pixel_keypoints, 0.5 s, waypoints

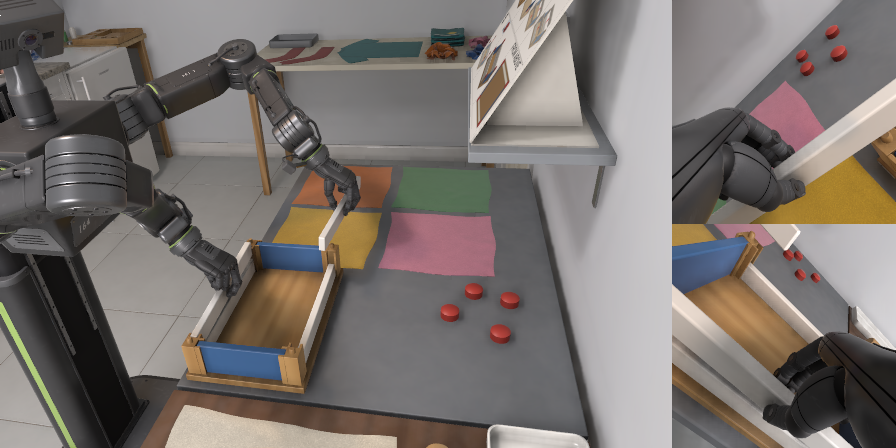R -217 130 1047, 7 86 51, 98 5 -21, 9, tips 13 26 104, 21 47 105, 5 48 106, -8 36 47, -18 35 43. L 15 -34 1179, 8 85 52, -97 -5 22, 9, tips 13 -27 105, 21 -47 106, 5 -49 105, -8 -36 47, -18 -35 43. Base. Camera 713, -7 -85 -52

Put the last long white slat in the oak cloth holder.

R379524504384599502395600504t499499500i500500500m500500500r500499501l500500500 L502402500501476499510476501t504481493i496514494m499505498r500502502l500501501
